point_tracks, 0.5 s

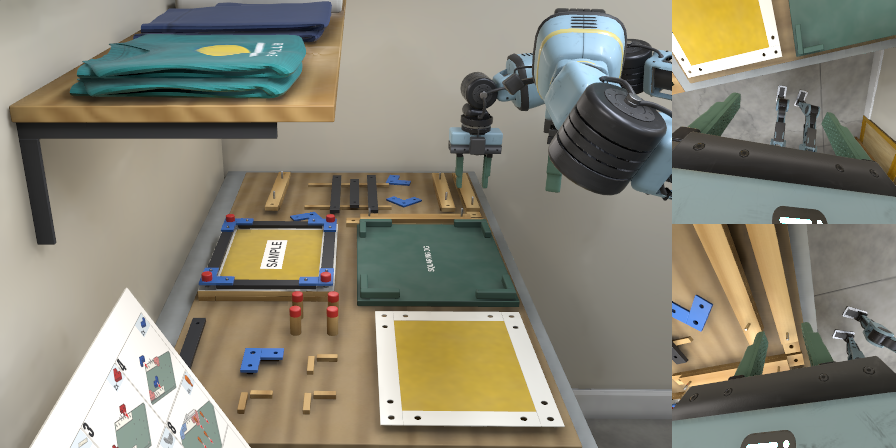R 306 -95 1700, 0 92 39, 100 1 -2, 46. L 346 -80 1158, 1 92 39, 44 -35 83, 110. Base. Camera 655, -1 -92 -39
0: (474.9, 129.3, 1.654)
1: (456.2, 180.8, 1.701)
2: (485.7, 181.1, 1.700)
10: (569.3, 93.4, 1.111)
11: (568.2, 158.6, 1.212)
12: (551.8, 183.7, 1.104)
base: (0.000, 0.000, 0.000)

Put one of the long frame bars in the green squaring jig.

0: (474.1, 142.5, 1.668)
1: (455.5, 193.2, 1.715)
2: (484.8, 193.6, 1.714)
